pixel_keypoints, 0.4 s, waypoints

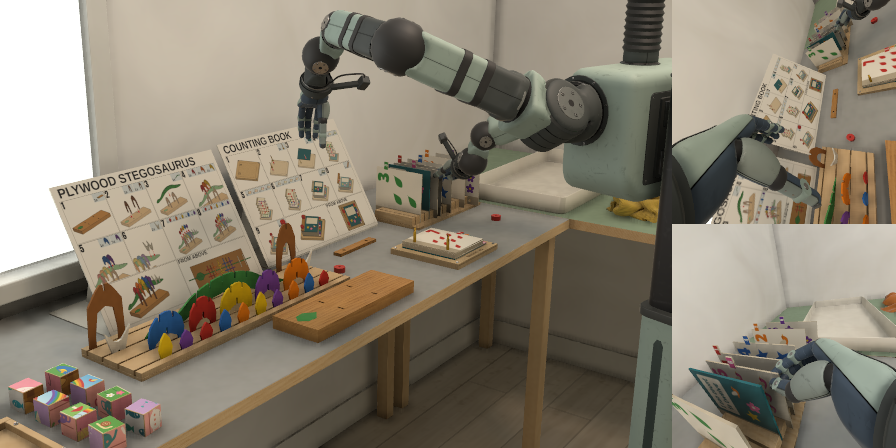R 266 -130 2337, -67 32 67, 63 -25 74, 0, tips 13 34 104, 19 45 105, 5 44 105, -8 34 53. L -37 -172 1807, 0 96 29, 22 28 -93, 81, tips 13 10 103, 18 -89 104, 3 -89 105, -11 -90 102. Base. Camera 694, 0 -96 -30

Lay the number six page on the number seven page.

R635396499t502514494i499494498m500492496r500500498 L480282500486379500476364500 B500500500
